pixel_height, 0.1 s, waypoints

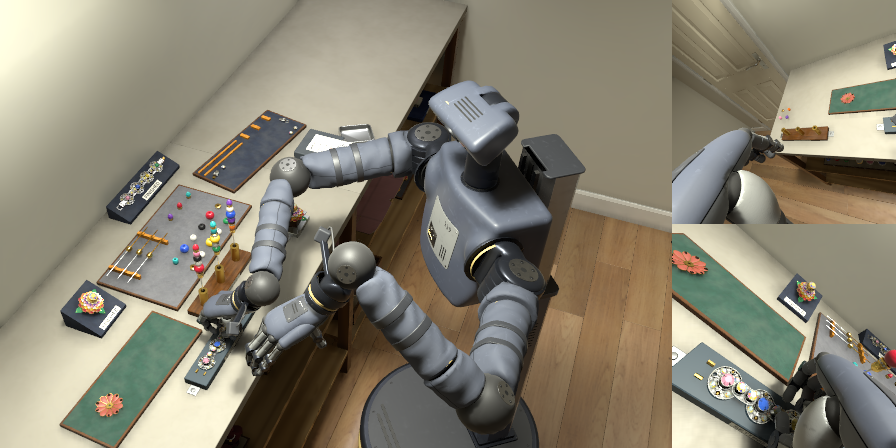R -251 1386 1078, -3 100 1, -93 -3 37, 4, tips 18 33 106, 18 61 108, 6 43 74, -10 41 66, -22 39 59. L -73 1046 782, 0 100 0, 96 0 28, 96, tips 15 12 123, 21 -106 124, 4 -106 125, -13 -107 122, -28 -104 102. Base. Camera 1420, 1 69 72, 100 -1 0

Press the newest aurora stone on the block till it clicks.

R220334034500501500496t500504500i501492500m500500500r500500500l500500500 L286349374 B500500500
